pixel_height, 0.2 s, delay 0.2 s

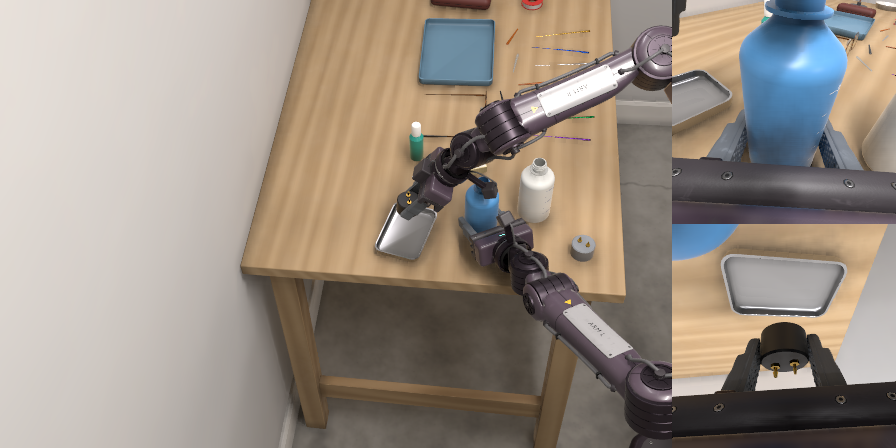R 30 1351 1126, -55 82 12, -20 0 -98, 44. L 167 1414 1131, -33 31 89, 94 0 34, 62. Camera 1450, -7 78 62, 100 8 0

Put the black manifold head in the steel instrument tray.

R405223034497506491490 L479217035500500500490
